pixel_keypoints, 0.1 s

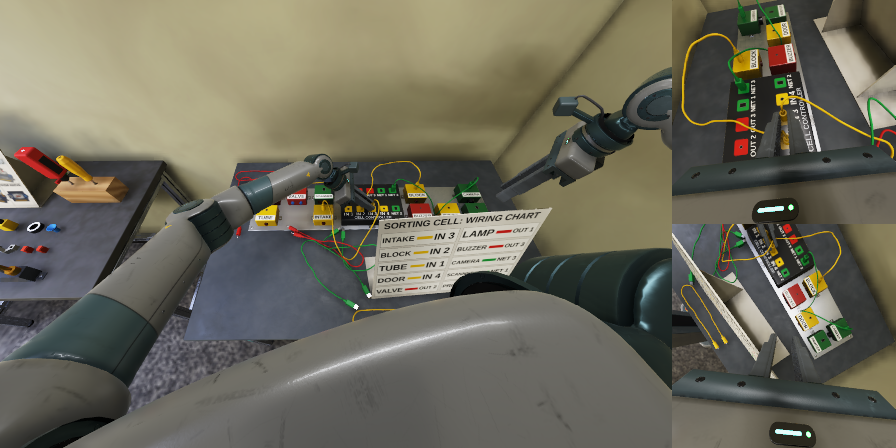R 418 -81 550, -20 38 90, 61 -67 42, 28. L 124 -68 812, 69 38 62, 1 85 -53, 13. Base. Head -19 58. Camera 1522, 0 -52 -85

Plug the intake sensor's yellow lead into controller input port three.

R721403502 L512450510532476515531469506 B500500500
